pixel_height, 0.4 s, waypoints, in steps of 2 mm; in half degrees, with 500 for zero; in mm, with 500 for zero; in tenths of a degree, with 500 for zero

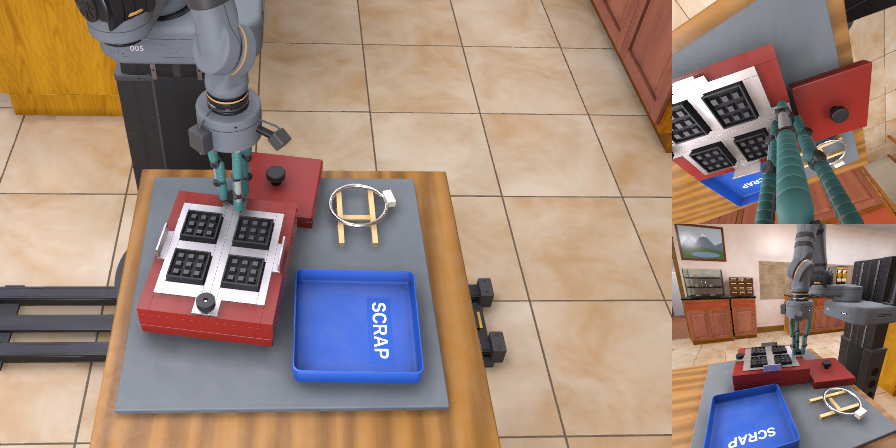R -128 941 944, 1 100 0, -32 0 95, 26. Base. Camera 1895, 3 73 68, 100 -5 0

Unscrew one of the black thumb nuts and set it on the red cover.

R235193477500398500490 B500499500
